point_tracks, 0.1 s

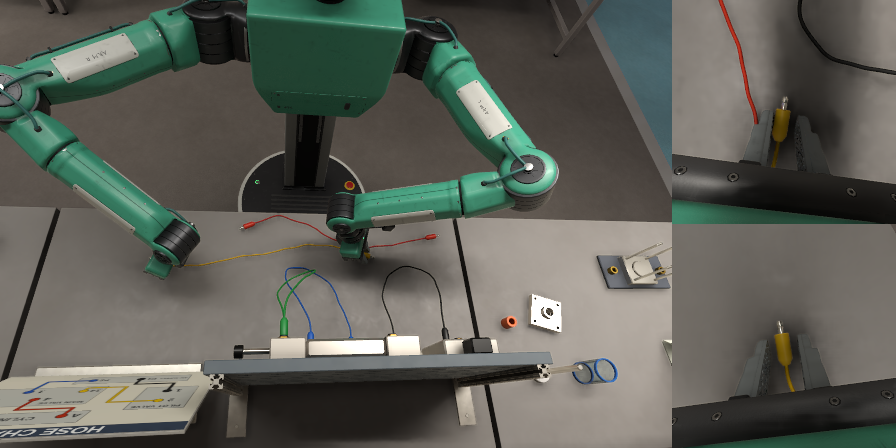R -435 90 931, -54 26 80, 28 -85 45, 28. L 75 82 1007, 29 51 81, -24 86 -45, 22. Base. Camera 939, 13 -44 -89
0: (167.6, 249.7, 0.834)
1: (154.1, 268.0, 0.920)
2: (163.5, 250.9, 0.941)
10: (351.9, 231.6, 0.910)
11: (361.6, 260.9, 0.997)
12: (364.9, 246.6, 1.016)
base: (0.000, 0.000, 0.000)

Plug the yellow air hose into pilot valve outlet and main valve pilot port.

0: (167.5, 250.0, 0.836)
1: (154.1, 268.2, 0.922)
2: (163.5, 251.1, 0.943)
10: (352.0, 232.1, 0.911)
11: (361.6, 261.2, 0.999)
12: (364.8, 246.9, 1.018)
